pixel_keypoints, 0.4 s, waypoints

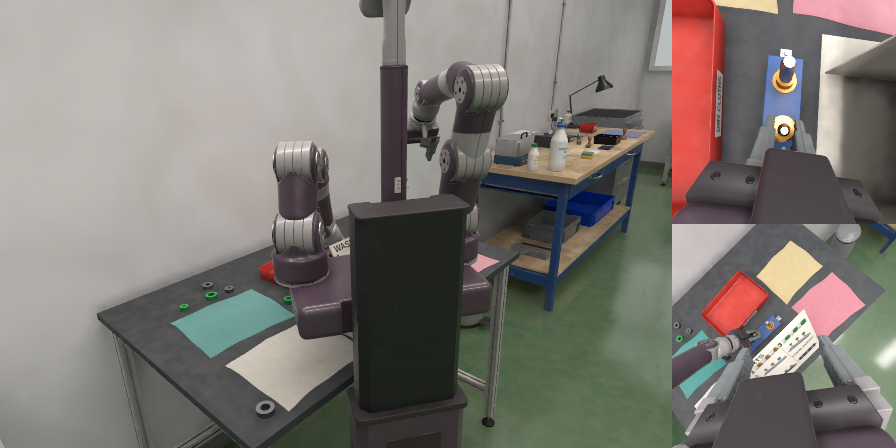R 224 -199 1376, -8 62 78, 98 -10 17, 94. L 55 155 1573, 42 68 61, 66 23 -72, 26. Base. Camera 761, -4 -94 -34

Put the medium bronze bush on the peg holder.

R583351500 L500543505519578507512574502 B500500500
